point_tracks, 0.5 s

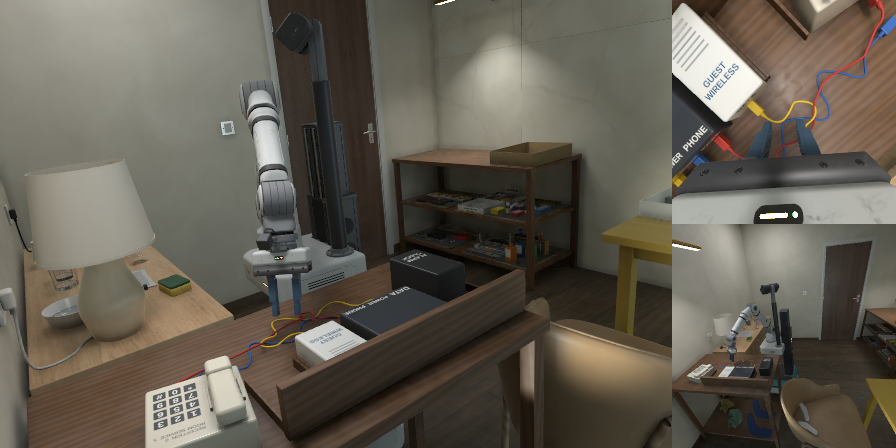R -100 172 925, 9 100 2, -99 8 13, 34. Base. Camera 479, -11 -96 -27
0: (280.5, 249.1, 0.923)
1: (298.8, 307.4, 0.922)
2: (272.8, 309.0, 0.929)
base: (0.000, 0.000, 0.000)

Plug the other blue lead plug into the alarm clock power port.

0: (218.0, 271.9, 0.856)
1: (226.7, 337.9, 0.848)
2: (207.5, 332.2, 0.878)
